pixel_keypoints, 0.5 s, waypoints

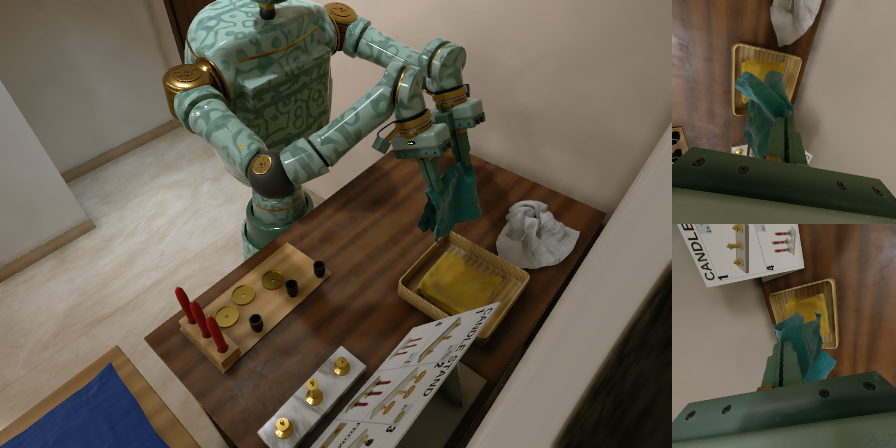R 202 -79 853, 39 83 39, -62 -7 78, 2. L 275 -137 908, 30 90 32, 64 6 -77, 2. Base. Camera 897, -2 -69 -72

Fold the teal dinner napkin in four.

R566290442585380459573379463 L605255451614345463605345462 B500500500
